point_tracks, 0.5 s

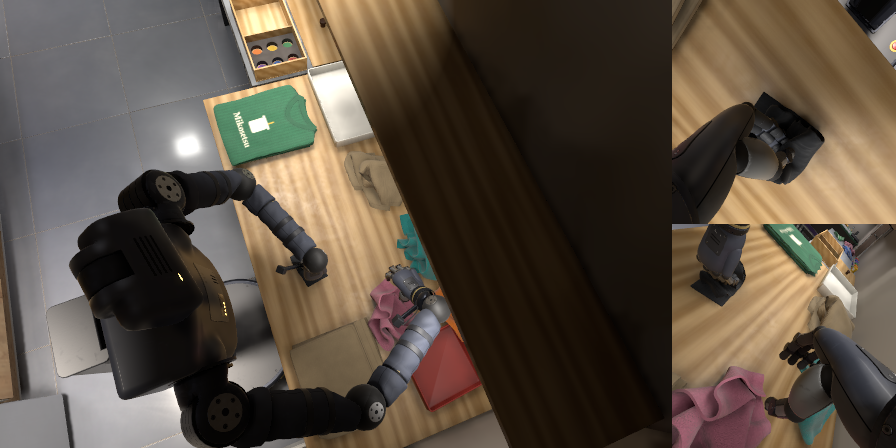R 187 200 1240, -7 31 95, -46 -85 25, 55, tips 15 12 124, 21 81 125, 4 82 125, -12 82 122, -28 84 109. L -105 118 1354, -24 -42 88, -14 -88 -46, 0, tips 18 -45 121, 19 -61 126, 4 -54 124, -12 -51 122, -28 -54 109. Base. Camera 2136, 7 -31 -95
0: (403.7, 280.1, 1.126)
1: (400.6, 297.5, 1.231)
2: (388.8, 276.2, 1.249)
3: (0.015, 0.012, 0.124)
4: (0.021, 0.081, 0.125)
5: (0.004, 0.082, 0.125)
6: (-0.012, 0.082, 0.122)
7: (-0.028, 0.084, 0.109)
10: (310.7, 276.4, 1.249)
11: (303.8, 255.1, 1.350)
12: (304.8, 260.0, 1.359)
13: (0.018, -0.045, 0.121)
14: (0.019, -0.061, 0.126)
15: (0.004, -0.054, 0.124)
16: (-0.012, -0.051, 0.122)
17: (-0.028, -0.054, 0.109)
base: (0.000, 0.000, 0.000)

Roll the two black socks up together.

0: (403.7, 280.1, 1.126)
1: (400.7, 297.6, 1.231)
2: (388.7, 276.2, 1.249)
3: (0.015, 0.011, 0.124)
4: (0.021, 0.082, 0.125)
7: (-0.027, 0.084, 0.109)
10: (311.9, 287.3, 1.265)
11: (305.2, 260.8, 1.354)
12: (305.9, 265.1, 1.366)
13: (0.021, -0.078, 0.102)
14: (0.019, -0.033, 0.114)
15: (0.005, -0.045, 0.120)
17: (-0.028, -0.052, 0.109)
